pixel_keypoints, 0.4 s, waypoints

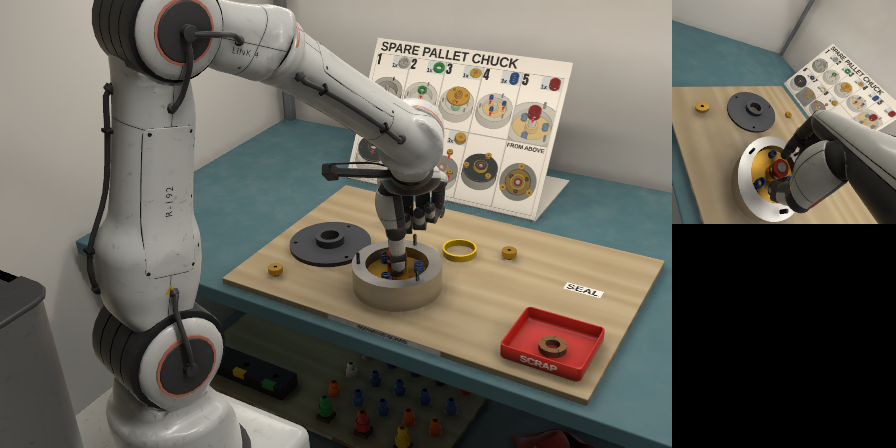R 100 44 1339, 6 87 48, 5 -49 87, 26, tips 21 34 177, 21 100 178, 9 61 103, -14 57 93, -30 56 84. Base. Camera 776, -6 -87 -49

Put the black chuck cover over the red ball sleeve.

R556419493558532489558506497t500490500i500510500m500501503l500500500
